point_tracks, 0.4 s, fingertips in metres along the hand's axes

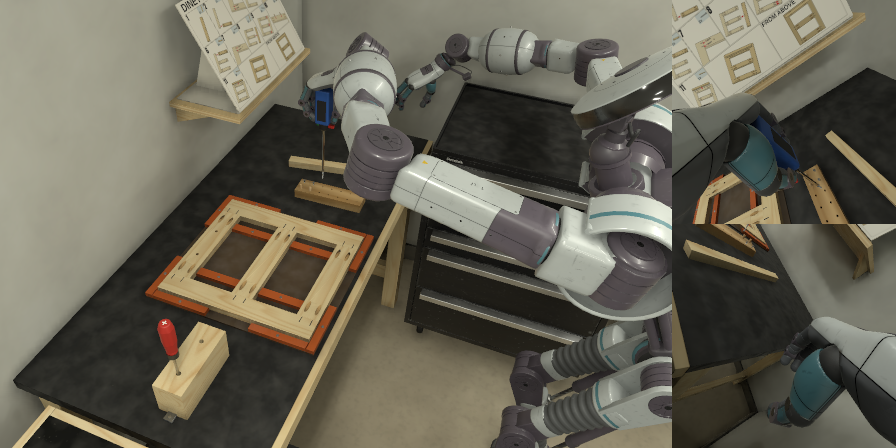R 272 -429 2108, -18 59 79, -95 11 -30, 65, tips 21 15 153, 30 100 155, 6 100 155. L -32 -306 1654, -5 72 69, 93 29 -24, 35, tips 20 -30 153, 29 -86 155, 7 -85 153. Base. Camera 1154, 3 -75 -66
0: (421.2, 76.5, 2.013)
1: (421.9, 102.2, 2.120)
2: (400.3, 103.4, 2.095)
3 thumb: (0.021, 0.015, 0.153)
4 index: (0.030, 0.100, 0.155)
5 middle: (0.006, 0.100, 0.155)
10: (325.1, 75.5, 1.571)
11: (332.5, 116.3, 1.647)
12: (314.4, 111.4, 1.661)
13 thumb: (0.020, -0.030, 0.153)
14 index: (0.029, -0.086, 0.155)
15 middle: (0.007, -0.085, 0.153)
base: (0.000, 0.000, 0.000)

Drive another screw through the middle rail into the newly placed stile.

0: (421.3, 76.6, 2.013)
1: (422.0, 102.3, 2.120)
2: (400.5, 103.4, 2.094)
5 middle: (0.006, 0.101, 0.155)
10: (311.2, 80.2, 1.515)
11: (320.6, 118.2, 1.602)
12: (306.8, 115.3, 1.611)
13 thumb: (0.023, -0.068, 0.140)
14 index: (0.029, -0.063, 0.148)
15 middle: (0.007, -0.069, 0.147)
